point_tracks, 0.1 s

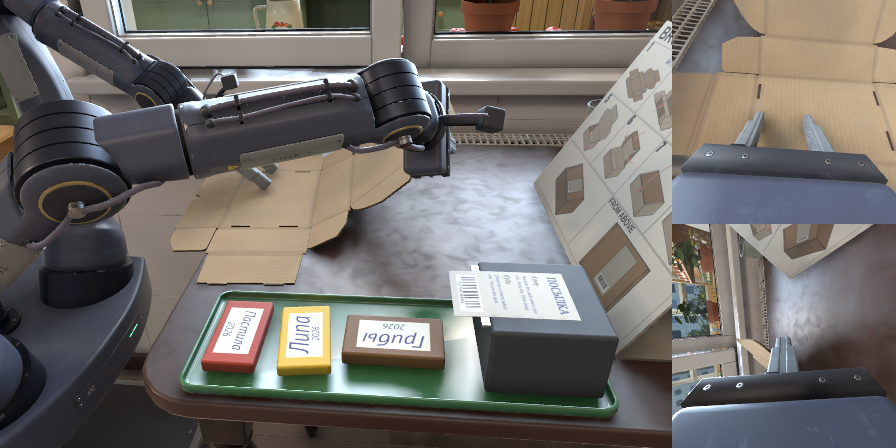R 154 -108 775, 43 7 90, -1 100 -8, 0. L -121 -88 976, 75 60 26, -8 48 -87, 56. Base. Camera 410, -3 -88 -48
0: (420.3, 124.9, 0.667)
1: (445.7, 137.9, 0.775)
2: (445.8, 152.2, 0.774)
10: (210.1, 128.3, 0.945)
11: (261.4, 181.9, 0.943)
12: (269.8, 164.3, 1.009)
base: (0.000, 0.000, 0.000)

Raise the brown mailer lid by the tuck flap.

0: (406.2, 101.8, 0.657)
1: (432.1, 120.4, 0.767)
2: (433.5, 134.6, 0.764)
10: (210.9, 131.6, 0.948)
11: (261.0, 186.2, 0.948)
12: (269.3, 168.4, 1.015)
